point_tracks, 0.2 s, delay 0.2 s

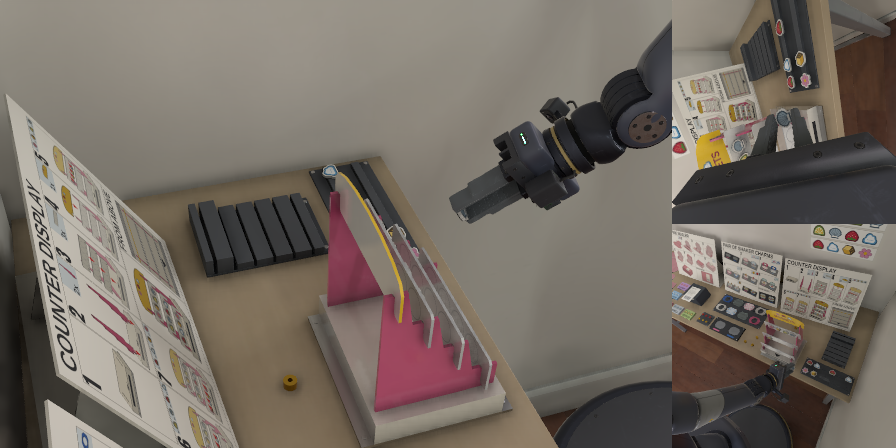R 158 -21 1067, -79 48 39, 59 41 69, 22. Base. Camera 788, 3 -76 -65
0: (554.7, 155.0, 1.020)
1: (457.7, 198.0, 1.052)
2: (475.0, 212.7, 1.082)
base: (0.000, 0.000, 0.000)

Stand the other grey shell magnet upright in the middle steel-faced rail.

0: (583.6, 201.4, 0.988)
1: (480.6, 237.6, 0.988)
2: (488.4, 255.5, 1.017)
